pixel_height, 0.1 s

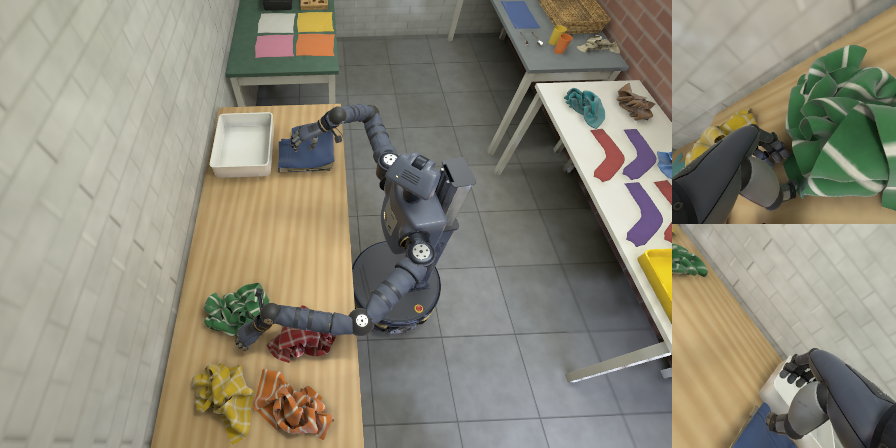R -155 1181 1136, -33 94 7, -90 -30 -32, 52, tips 15 13 125, 21 80 125, 4 80 125, -13 81 121, -28 83 110. L -336 1409 371, 0 100 0, 92 0 38, 33, tips 15 -25 124, 21 -72 125, 4 -75 125, -13 -72 122, -27 -74 109. Base. Camera 1423, -1 85 53, 100 1 0

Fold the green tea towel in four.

R302147242500500500501t500500500i500500500m500500500r500500500l500500500 L252335012500500500493t500497500i500503500m500503500r500503500l500503500 B500500500
